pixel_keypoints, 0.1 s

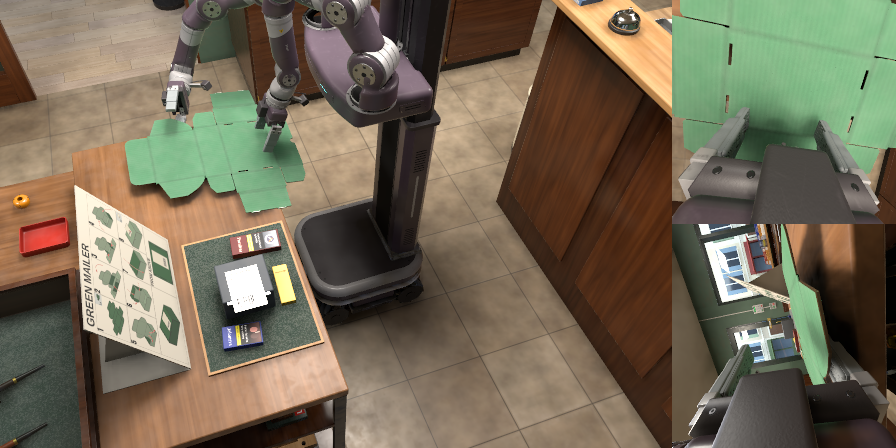R -472 -302 1784, 6 81 -58, 0 58 81, 94. L -211 -257 1786, -36 67 64, -30 -74 60, 94. Base. Camera 1270, 0 -63 -78

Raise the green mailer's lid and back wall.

R343303500 L427324503407354499415391498 B500500500
